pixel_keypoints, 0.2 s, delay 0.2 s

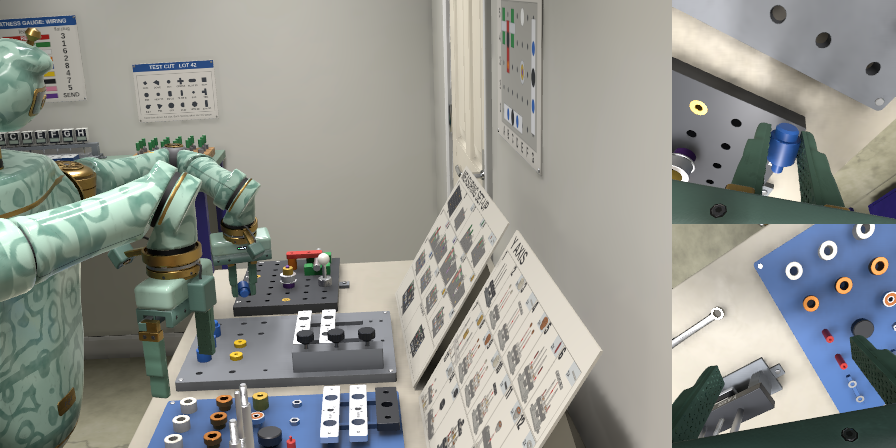R -185 172 1031, 5 96 27, 30 -28 91, 110. L -181 127 1652, 0 87 48, -97 11 -20, 24. Base. Camera 599, -6 -96 -27

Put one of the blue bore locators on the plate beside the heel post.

R339570500 L406508514403593506413590506
